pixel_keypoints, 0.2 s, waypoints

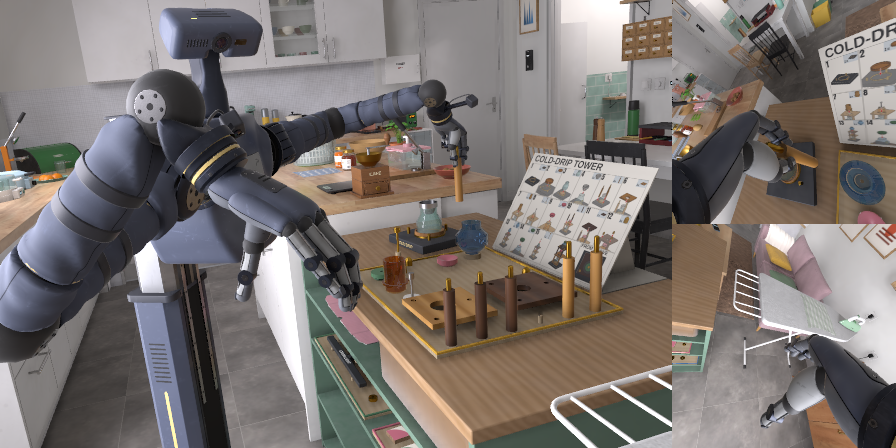R -42 69 557, 9 97 24, 96 -3 -26, 96, tips 15 -12 123, 21 106 124, 4 106 125, -13 107 122, -28 104 102. L 344 -177 1531, 9 97 24, -59 25 -77, 14, tips 15 -33 124, 23 -62 125, 6 -62 125, -10 -42 56, -22 -41 51. Base. Camera 496, -9 -97 -24

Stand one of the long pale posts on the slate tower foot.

R446427500 L613343534614406537616404531t501484495i499507498m500509496r500500500l500500500 B500500500
